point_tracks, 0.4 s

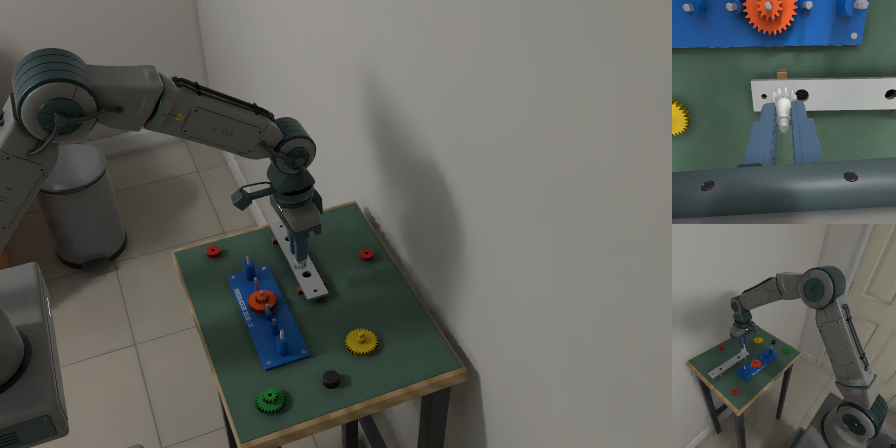R -65 46 1331, 4 75 66, -43 -58 69, 11. Base. Camera 1014, -2 -75 -66
0: (292.4, 196.1, 1.251)
1: (301.2, 254.9, 1.320)
2: (294.0, 243.9, 1.341)
base: (0.000, 0.000, 0.000)

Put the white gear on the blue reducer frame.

0: (248.6, 203.3, 1.252)
1: (257.8, 259.6, 1.325)
2: (253.3, 252.7, 1.339)
